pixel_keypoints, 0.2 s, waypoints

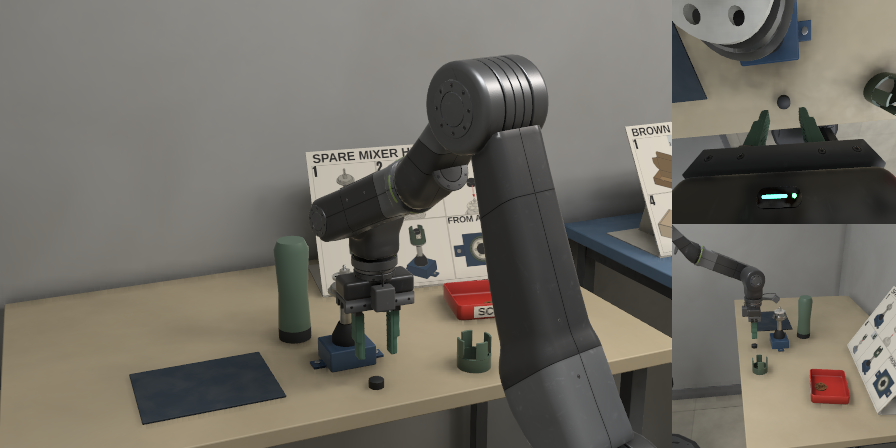R 62 192 1341, 3 96 29, 95 -12 29, 42. Base. Camera 645, -3 -96 -29

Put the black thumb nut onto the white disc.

R537591504521704503557694504 B500500500
